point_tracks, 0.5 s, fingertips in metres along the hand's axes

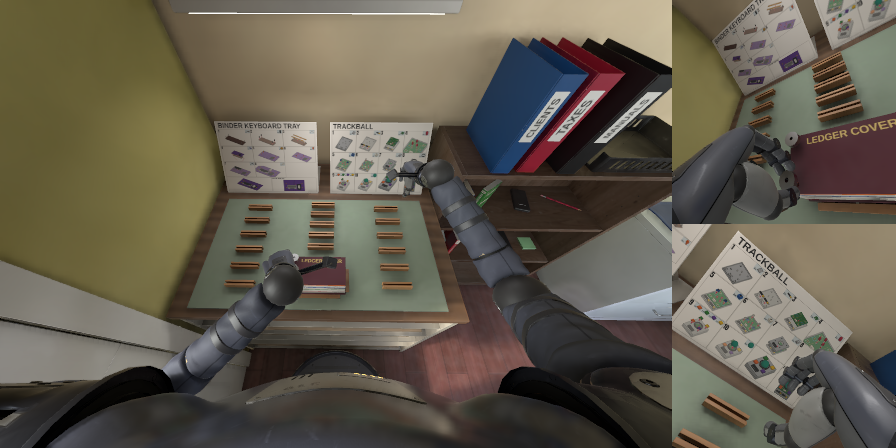R 233 -129 764, 0 43 90, 2 -90 43, 48, tips 15 15 125, 21 78 125, 4 78 125, -13 79 122, -28 81 109. L -125 144 632, 0 58 81, 41 74 -53, 18, tips 15 -29 125, 24 -60 125, 6 -64 126, -10 -41 61, -21 -40 55. Base. Head 0 54. Camera 716, 0 -58 -81
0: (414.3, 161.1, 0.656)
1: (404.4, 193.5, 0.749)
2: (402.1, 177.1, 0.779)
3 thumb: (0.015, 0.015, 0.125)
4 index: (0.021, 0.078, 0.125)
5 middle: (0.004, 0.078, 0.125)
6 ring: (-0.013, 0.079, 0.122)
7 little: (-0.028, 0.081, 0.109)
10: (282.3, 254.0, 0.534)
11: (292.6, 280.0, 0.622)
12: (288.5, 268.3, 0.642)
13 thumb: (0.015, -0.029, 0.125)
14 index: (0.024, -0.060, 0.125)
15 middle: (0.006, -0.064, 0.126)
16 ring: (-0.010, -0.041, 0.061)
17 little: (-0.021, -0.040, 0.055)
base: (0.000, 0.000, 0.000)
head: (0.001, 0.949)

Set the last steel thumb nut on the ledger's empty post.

0: (414.3, 161.1, 0.656)
1: (404.3, 193.5, 0.749)
2: (402.0, 177.1, 0.779)
4 index: (0.021, 0.079, 0.125)
5 middle: (0.003, 0.078, 0.125)
10: (282.9, 255.9, 0.543)
11: (292.8, 280.9, 0.631)
12: (289.1, 270.1, 0.650)
13 thumb: (0.015, -0.030, 0.124)
14 index: (0.024, -0.059, 0.125)
15 middle: (0.006, -0.063, 0.125)
16 ring: (-0.010, -0.040, 0.063)
17 little: (-0.021, -0.039, 0.057)
